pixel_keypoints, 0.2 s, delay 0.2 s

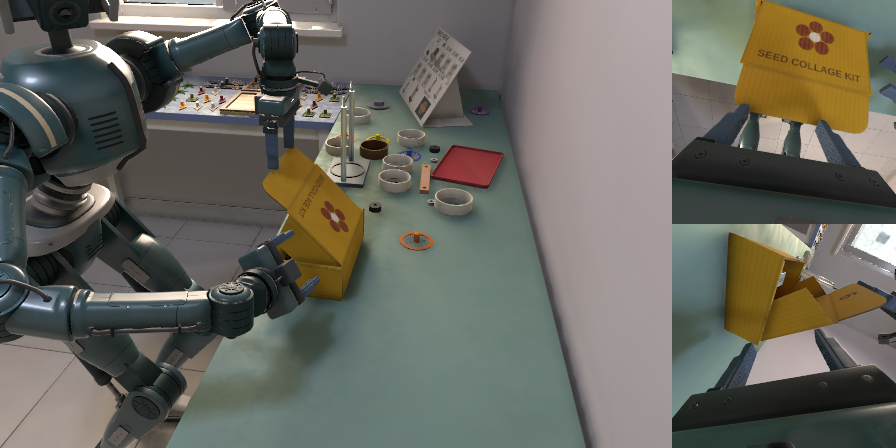R -64 62 938, 40 -28 87, -47 -88 -7, 82. L -107 -141 1058, -2 85 52, -21 50 -84, 94. Base. Camera 1415, 0 -86 -51

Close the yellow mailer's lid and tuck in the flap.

R467612508503589517473519496 L443303500436410500453375500 B500500500
